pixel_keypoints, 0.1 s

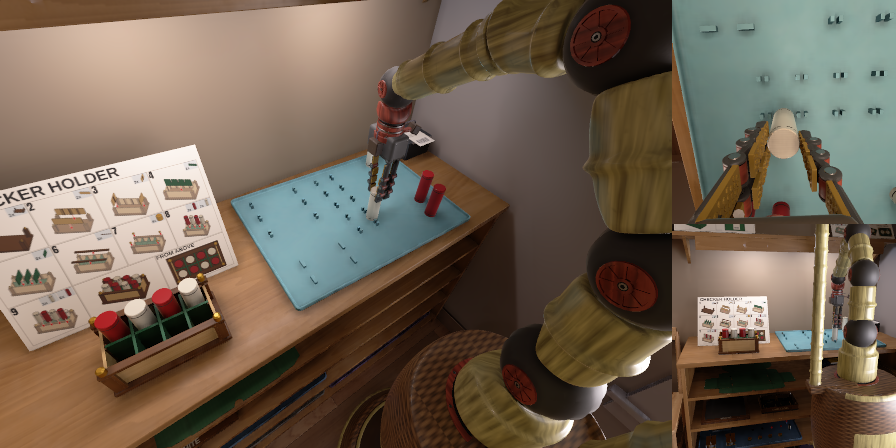R 114 -96 861, -6 69 72, -55 -63 55, 33. Base. Camera 1458, 7 -69 -72

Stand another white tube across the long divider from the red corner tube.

R549385489543445501538439479
